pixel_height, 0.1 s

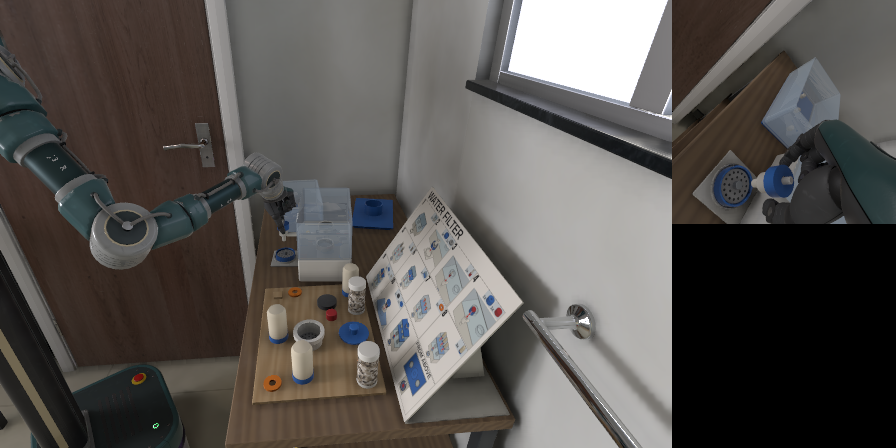R -148 510 914, 24 97 1, -12 2 99, 23, tips 16 21 125, 15 74 126, 6 44 67, -10 41 59, -22 40 54. Base. Camera 628, 0 49 87, 100 0 0

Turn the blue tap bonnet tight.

R282223118502450501496t500504500i500495500m500500508r500499507l501499506 B500500500
